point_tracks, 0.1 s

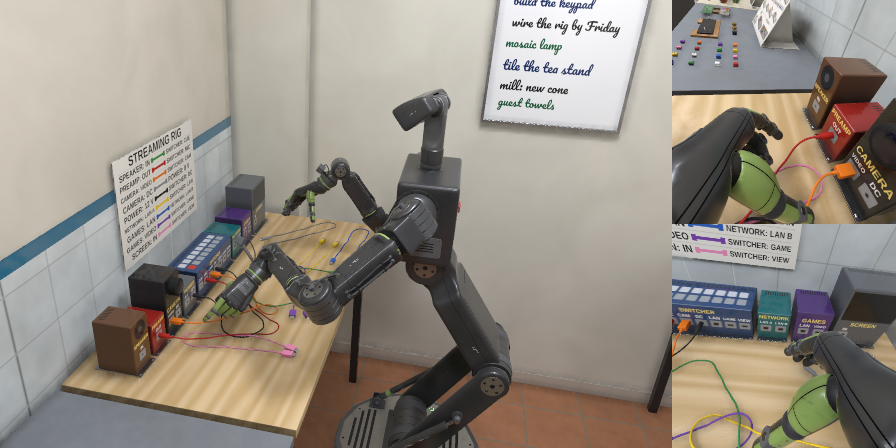R -132 -29 2077, -25 97 -2, -87 -22 44, 96, tips 15 -12 123, 21 106 124, 4 106 125, -13 107 122, -28 104 102. L -347 239 1657, -72 57 38, 15 -41 90, 60, tips 15 6 124, 15 -95 124, 6 -44 74, -10 -40 66, -22 -39 60. Base. Camera 1826, 4 -91 -42
0: (306.4, 181.9, 2.080)
1: (311.7, 218.3, 2.052)
2: (284.0, 211.3, 2.103)
3: (0.015, -0.012, 0.123)
4: (0.021, 0.106, 0.124)
5: (0.004, 0.106, 0.125)
6: (-0.013, 0.107, 0.122)
7: (-0.028, 0.104, 0.102)
10: (240.0, 285.0, 1.611)
11: (216.6, 300.3, 1.693)
12: (206.9, 315.6, 1.620)
13: (0.015, 0.006, 0.124)
14: (0.015, -0.095, 0.124)
15: (0.006, -0.044, 0.074)
16: (-0.010, -0.040, 0.066)
17: (-0.022, -0.039, 0.060)
base: (0.000, 0.000, 0.000)

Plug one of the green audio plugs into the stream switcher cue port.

0: (306.4, 181.9, 2.080)
1: (311.7, 218.3, 2.052)
2: (284.1, 211.3, 2.103)
10: (239.4, 287.6, 1.612)
11: (217.1, 306.9, 1.687)
12: (210.3, 319.7, 1.629)
13: (0.015, -0.005, 0.123)
14: (0.016, -0.081, 0.112)
15: (0.006, -0.043, 0.074)
17: (-0.021, -0.039, 0.060)
base: (0.000, 0.000, -0.001)
